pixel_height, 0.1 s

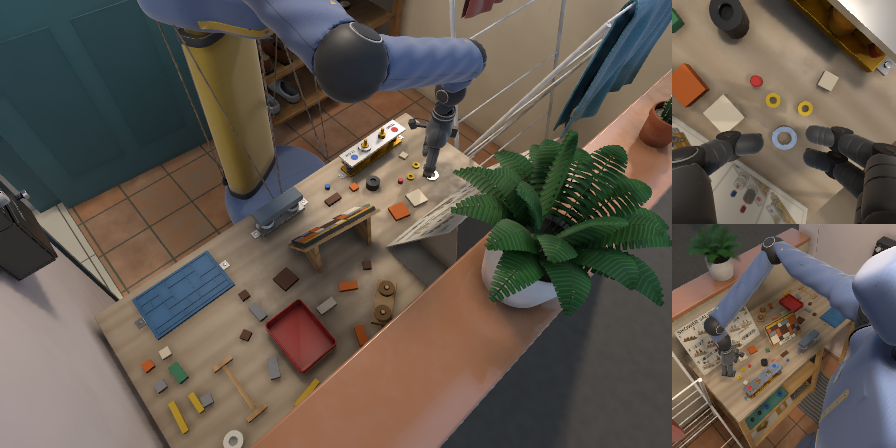R 285 954 848, -2 100 -3, 24 4 97, 47, tips 0 -35 158, 15 34 160, -15 34 159. Base. Camera 1009, 0 84 55, 100 -1 0

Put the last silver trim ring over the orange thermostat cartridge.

R432168036500506499499t500500500i500500500m500499500 B500500500
